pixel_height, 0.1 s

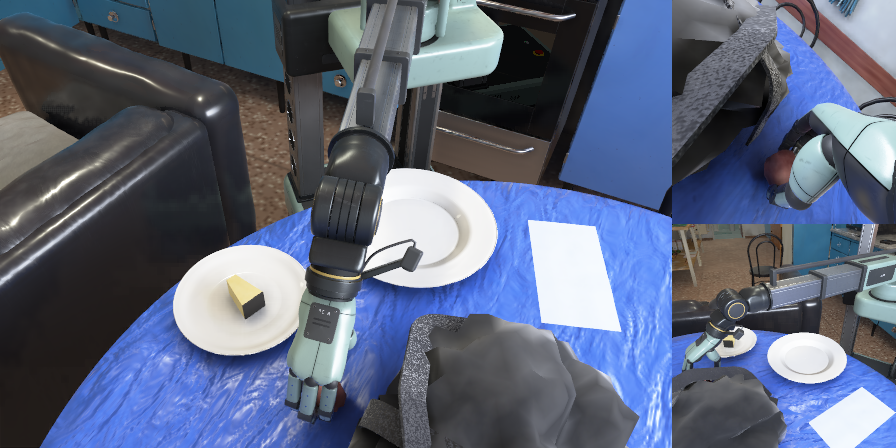R -8 643 344, 0 100 0, -30 0 -95, 40, tips 15 21 124, 21 76 125, 4 76 125, -13 71 122. Camera 677, 0 71 70, 100 0 0

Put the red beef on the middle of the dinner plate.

R329378064500500500485t501515497i499490498m500495499r500501500
